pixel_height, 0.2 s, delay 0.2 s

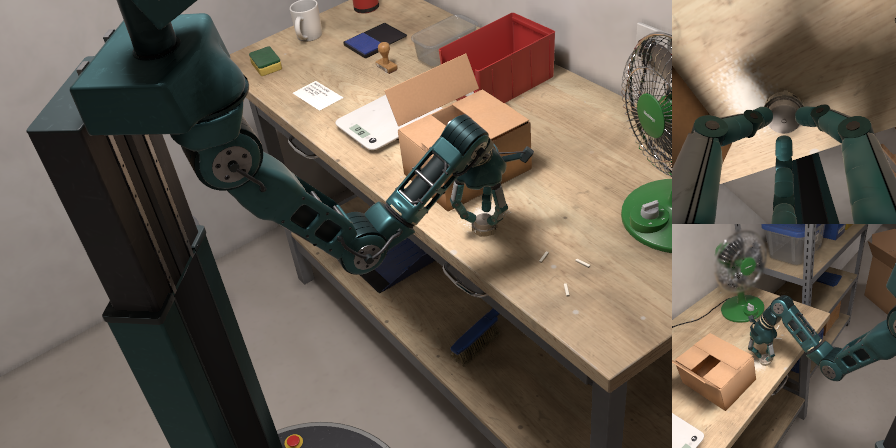R 106 1101 1281, 0 100 0, -38 0 -92, 27, tips 0 -22 153, 19 11 153, -19 11 153. Camera 1145, -11 64 76, 99 17 0

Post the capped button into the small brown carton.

R482211046500500500520t500490499i509505499m491505499
